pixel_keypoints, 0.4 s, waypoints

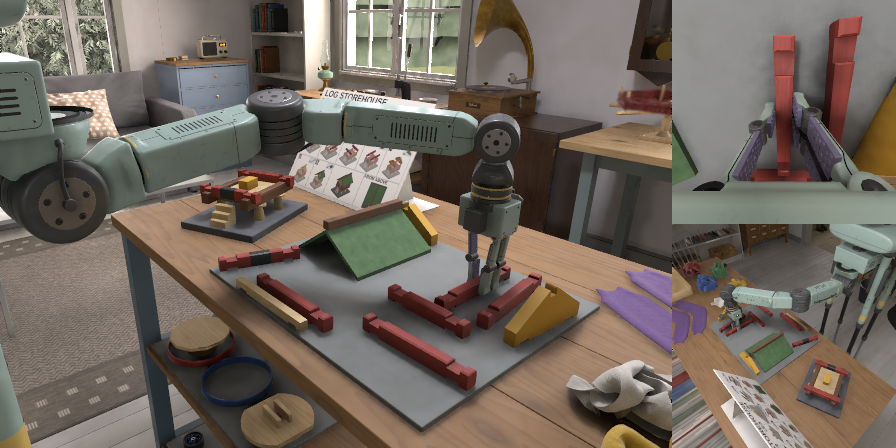R 251 94 905, 0 93 37, 65 28 -71, 19. Base. Camera 1253, 0 -93 -37

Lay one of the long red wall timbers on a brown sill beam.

R653444480639540477653549485
